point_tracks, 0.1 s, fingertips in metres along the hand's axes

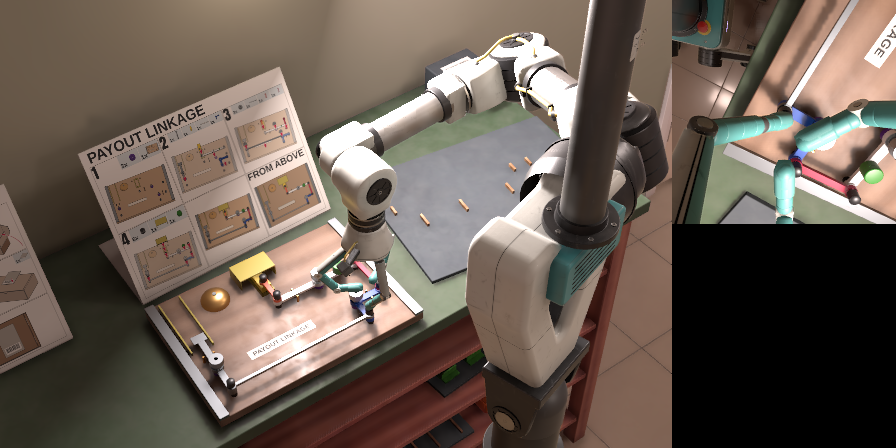R 58 140 1758, 5 72 70, -54 -57 62, 10, tips 0 3 198, 14 8 146, -13 8 146. Base. Camera 1395, -4 -72 -70
0: (366.9, 255.9, 1.675)
1: (373.4, 309.4, 1.749)
2: (363.7, 298.7, 1.767)
3 thumb: (0.000, 0.003, 0.198)
4 index: (0.014, 0.008, 0.146)
5 middle: (-0.013, 0.008, 0.146)
base: (0.000, 0.000, 0.000)

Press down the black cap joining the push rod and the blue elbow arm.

0: (366.8, 261.6, 1.687)
1: (373.1, 314.4, 1.761)
2: (363.8, 304.1, 1.779)
3 thumb: (0.000, -0.001, 0.200)
5 middle: (-0.014, 0.008, 0.146)
